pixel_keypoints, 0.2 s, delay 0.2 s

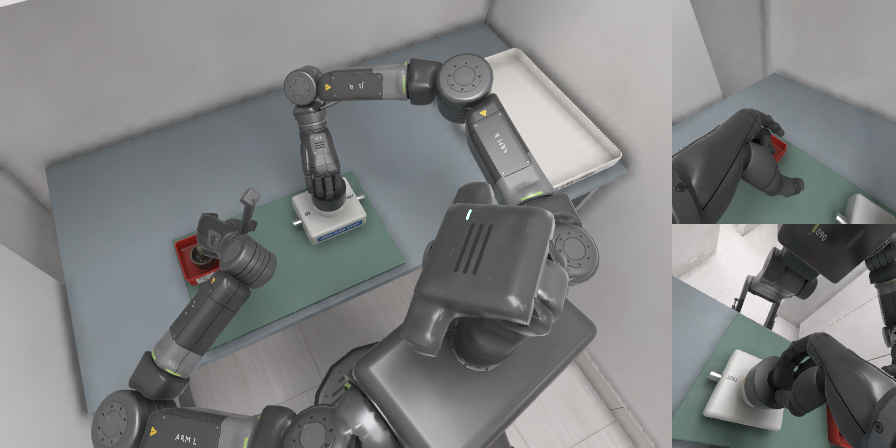R -16 -96 983, 1 48 87, 27 84 -47, 30, tips 7 26 123, 22 69 125, 4 71 125, -12 66 122, -28 69 109. L -214 -7 903, 14 -18 97, 98 18 -11, 47, tips 15 -4 125, 15 -89 126, 6 -44 74, -10 -40 66, -22 -39 60. Base. Camera 1825, 0 -48 -88

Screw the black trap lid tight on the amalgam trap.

R490385498489424497494447500t500499500i500501501r500500500l500500500 L372511500413499499379489500t500500500i500500500m500500499r500500500l500500499 B500500500
